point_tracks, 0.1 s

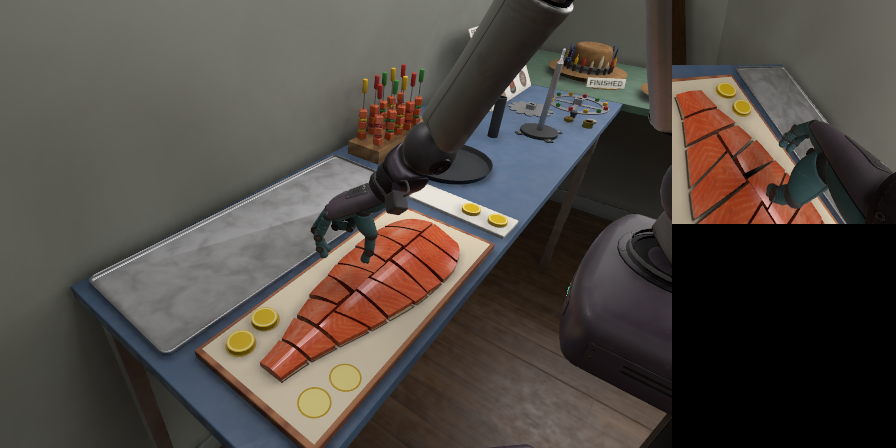R 16 49 750, -3 82 57, -96 -18 21, 55, tips 15 11 124, 24 82 125, 7 82 125, -10 40 66, -22 39 59. Base. Camera 571, 2 -82 -57
0: (346.9, 191.6, 0.681)
1: (365.3, 255.5, 0.742)
2: (323.1, 247.2, 0.758)
3: (0.015, 0.011, 0.124)
4: (0.024, 0.082, 0.125)
5: (0.007, 0.082, 0.125)
6: (-0.010, 0.040, 0.066)
7: (-0.022, 0.039, 0.059)
base: (0.000, 0.000, 0.000)

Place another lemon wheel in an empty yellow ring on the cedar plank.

0: (369.4, 168.2, 0.747)
1: (383.3, 230.8, 0.802)
2: (346.9, 218.9, 0.830)
3: (0.015, 0.012, 0.124)
7: (-0.021, 0.039, 0.059)
